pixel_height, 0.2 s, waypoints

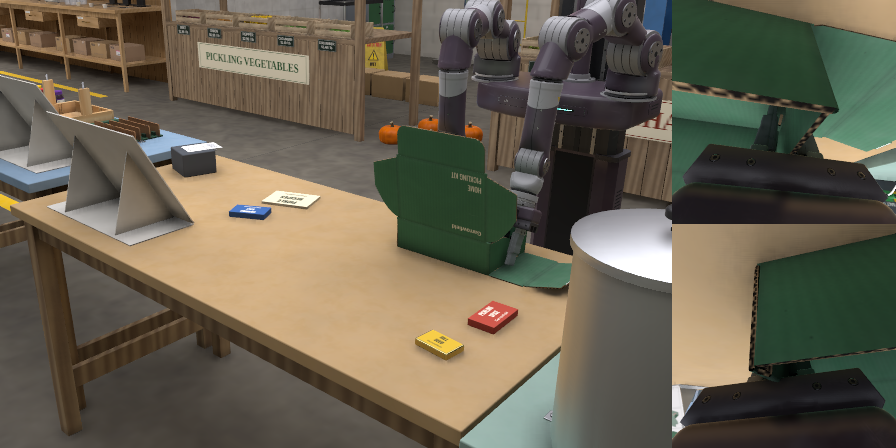R 201 631 1603, -37 84 -40, 75 1 -66, 17. L 374 643 1433, -28 91 -32, 74 -1 -67, 21. Base. Camera 662, 0 36 93, 100 0 0

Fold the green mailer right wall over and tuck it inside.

R417227027497499503496 L503259014500500500501 B500500499
